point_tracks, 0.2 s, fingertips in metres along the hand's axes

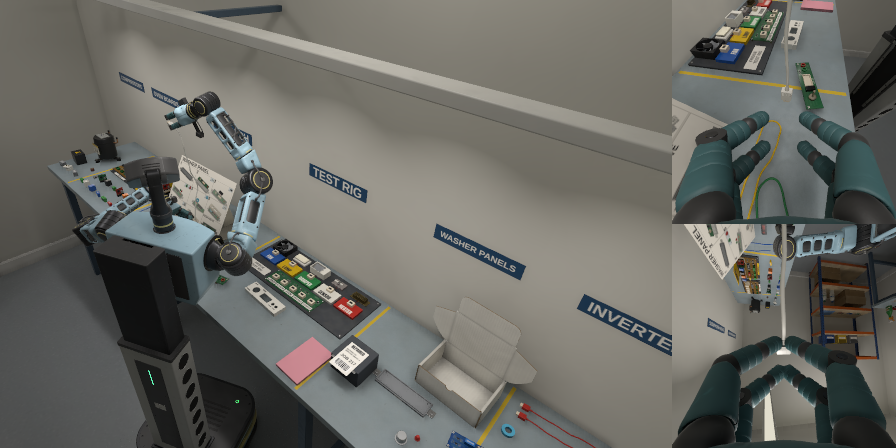R -596 -374 1543, -75 11 65, -54 46 -71, 1, tips 18 -9 129, 19 8 129, -19 4 130, -19 -5 130. L -655 18 1836, 63 78 2, -54 45 -71, 30, tips 19 23 131, 19 -23 131, -19 -23 131, -19 23 131. Base. Camera 1219, 5 -82 -57
0: (189.7, 111.6, 1.466)
1: (174.6, 120.1, 1.551)
2: (169.9, 121.8, 1.536)
3 thumb: (0.018, -0.009, 0.129)
4 index: (0.019, 0.008, 0.129)
5 middle: (-0.019, 0.004, 0.130)
6 ring: (-0.019, -0.005, 0.130)
10: (167.0, 205.7, 1.834)
11: (179.9, 229.8, 1.818)
12: (189.1, 224.5, 1.854)
13 thumb: (0.019, 0.023, 0.131)
14 index: (0.019, -0.023, 0.131)
15 middle: (-0.019, -0.023, 0.131)
16 ring: (-0.019, 0.023, 0.131)
base: (0.000, 0.000, 0.000)

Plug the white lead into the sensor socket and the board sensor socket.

0: (189.8, 111.6, 1.466)
1: (174.6, 120.1, 1.550)
2: (170.1, 121.7, 1.536)
3 thumb: (0.018, 0.012, 0.117)
4 index: (0.019, -0.023, 0.107)
5 middle: (-0.019, -0.029, 0.104)
6 ring: (-0.019, 0.029, 0.104)
10: (173.6, 209.8, 1.832)
11: (185.1, 234.5, 1.812)
12: (194.8, 229.2, 1.845)
13 thumb: (0.019, 0.022, 0.131)
14 index: (0.019, -0.024, 0.131)
15 middle: (-0.019, -0.024, 0.131)
16 ring: (-0.019, 0.024, 0.131)
